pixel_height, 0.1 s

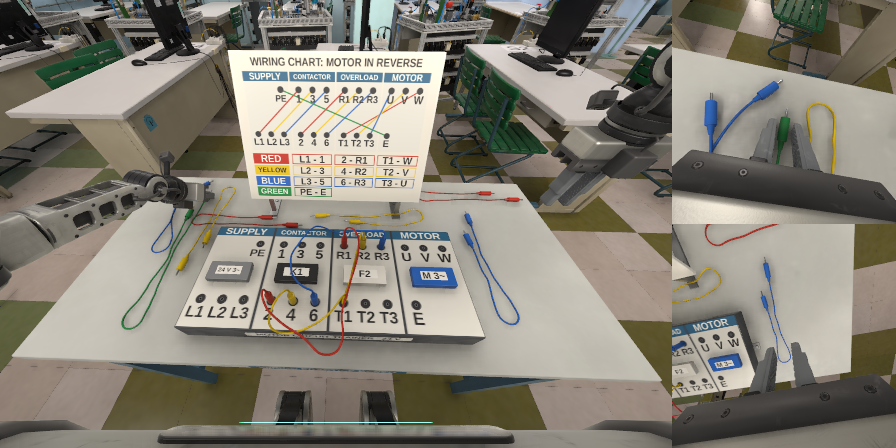R 398 277 294, -1 100 0, 100 1 0, 21. L -405 477 517, 5 75 66, 100 0 -7, 21. Base. Head 0 50. Camera 493, 0 77 64, 100 0 0

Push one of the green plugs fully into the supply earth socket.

L205194016500500500479 E499500
